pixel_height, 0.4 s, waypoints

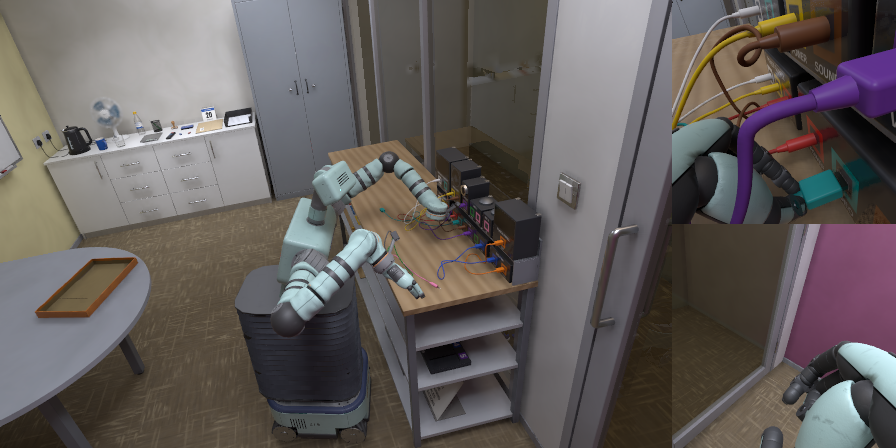R 128 771 928, 49 85 19, 37 0 -93, 13, tips 14 21 90, 14 57 91, 5 37 62. L 378 973 1619, 56 82 14, 24 0 -97, 0, tips 11 -34 104, 13 -48 106, 6 -37 55. Base. Camera 1013, -7 49 87, 99 13 0

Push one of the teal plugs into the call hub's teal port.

R418291242500500500499t500500500i500500500m500500499 L451222039500501500506t502508501i500497499m500501506 B500500500
